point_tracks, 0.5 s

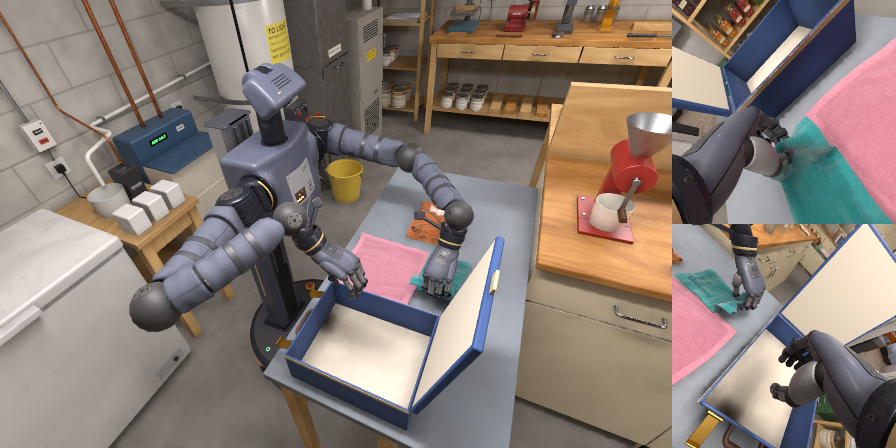R 23 144 840, 9 76 64, 94 15 -31, 35, tips 15 22 124, 21 72 125, 4 73 125, -13 73 122, -28 75 110. L 273 177 983, 13 72 68, 56 -62 55, 8, tips 16 -38 122, 21 -61 125, 4 -61 124, -13 -58 122, -28 -60 109. Base. Camera 854, -9 -76 -64
0: (340.9, 246.8, 0.763)
1: (333.9, 280.1, 0.848)
2: (355.6, 284.7, 0.831)
3: (0.015, 0.022, 0.124)
4: (0.021, 0.072, 0.125)
5: (0.004, 0.073, 0.125)
6: (-0.013, 0.073, 0.122)
7: (-0.028, 0.075, 0.110)
10: (434.0, 257.9, 0.901)
11: (433.2, 281.9, 0.991)
12: (429.1, 288.9, 0.976)
13: (0.016, -0.038, 0.122)
14: (0.021, -0.061, 0.125)
15: (0.004, -0.061, 0.124)
16: (-0.013, -0.058, 0.122)
17: (-0.028, -0.060, 0.109)
base: (0.000, 0.000, 0.000)

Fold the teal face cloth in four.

0: (340.8, 246.8, 0.763)
1: (333.9, 280.1, 0.848)
2: (355.6, 284.7, 0.831)
7: (-0.027, 0.075, 0.110)
10: (440.6, 242.1, 0.909)
11: (436.7, 271.5, 0.989)
12: (433.9, 275.9, 0.977)
13: (0.016, -0.042, 0.121)
14: (0.020, -0.057, 0.124)
15: (0.004, -0.061, 0.125)
